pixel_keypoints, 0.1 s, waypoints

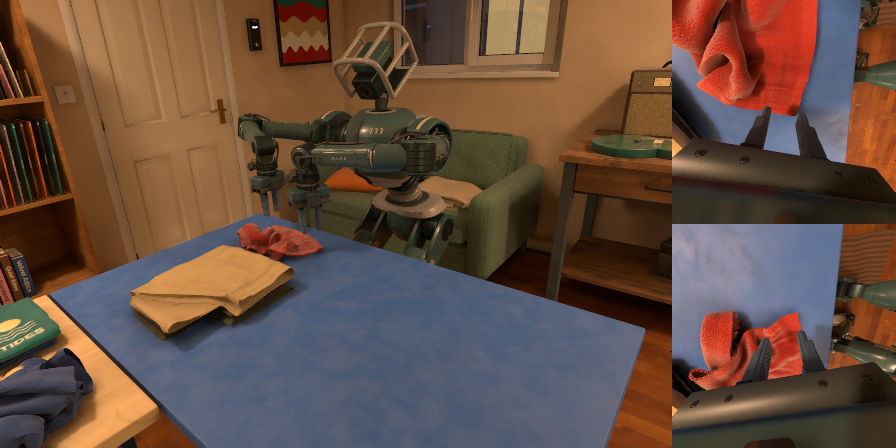R -207 -44 1365, 5 92 38, 55 -34 76, 36. L -70 11 1210, 6 93 37, 91 -20 37, 36. Base. Camera 1311, -6 -93 -37

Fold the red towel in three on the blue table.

R433438512432495514442488509 L472461510483517508469522511 B500501500
